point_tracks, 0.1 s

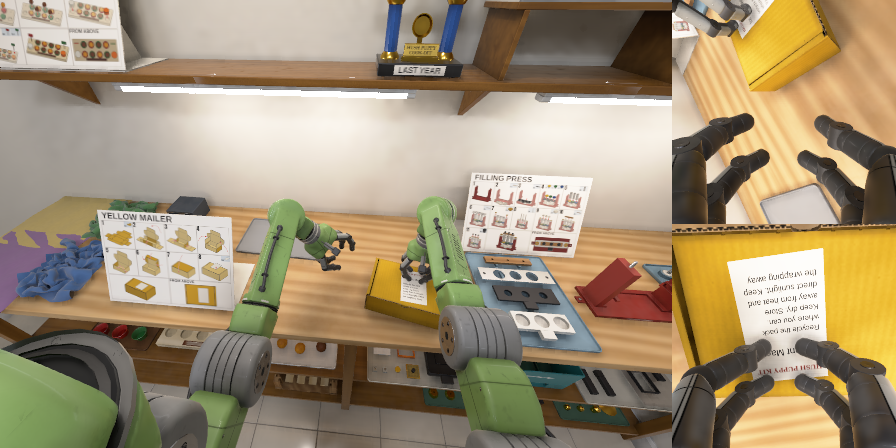R 252 160 799, 1 74 67, -95 -21 24, 20, tips 18 -18 147, 18 18 146, -18 17 146, -18 -17 146. L 13 92 768, 51 44 74, -59 80 -7, 52, tips 19 34 147, 18 -34 147, -18 -21 147, -18 21 146. Base. Camera 745, 0 -75 -66
0: (423.6, 247.9, 0.719)
1: (421.5, 275.3, 0.794)
2: (408.4, 272.1, 0.804)
3: (0.018, -0.018, 0.147)
4: (0.018, 0.018, 0.146)
5: (-0.018, 0.017, 0.146)
6: (-0.018, -0.017, 0.146)
10: (317.1, 237.8, 0.680)
11: (332.3, 263.2, 0.766)
12: (346.4, 243.8, 0.771)
13: (0.019, 0.034, 0.147)
14: (0.018, -0.034, 0.147)
15: (-0.018, -0.021, 0.147)
16: (-0.018, 0.021, 0.146)
base: (0.000, 0.000, 0.000)

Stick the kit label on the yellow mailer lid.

0: (423.5, 249.6, 0.723)
1: (421.4, 277.2, 0.797)
2: (408.3, 273.9, 0.807)
3: (0.018, -0.019, 0.147)
5: (-0.018, 0.018, 0.147)
6: (-0.018, -0.018, 0.147)
10: (317.8, 237.9, 0.681)
11: (332.8, 263.2, 0.768)
12: (346.8, 243.9, 0.773)
